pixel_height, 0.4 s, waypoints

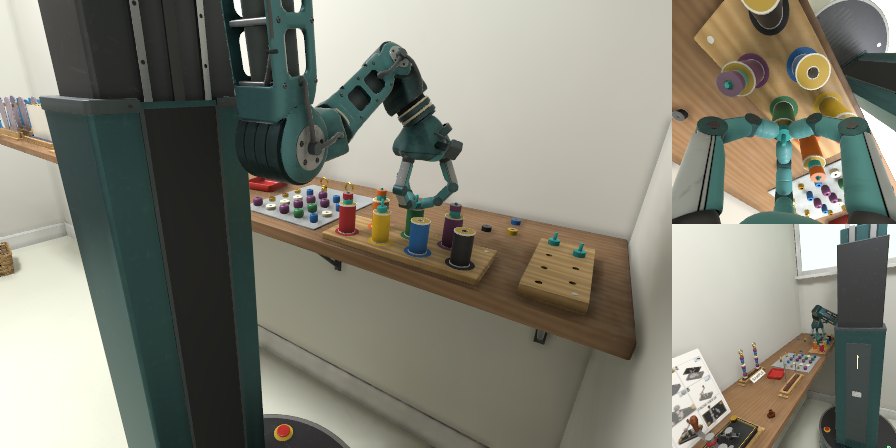R 150 209 635, 0 100 0, -98 0 21, 13, tips 0 -16 136, 13 8 136, -12 7 136. Base. Camera 278, 1 36 93, 100 -3 0

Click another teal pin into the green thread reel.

R415201079500501500508t500495500i504503500m496503500 B501500500
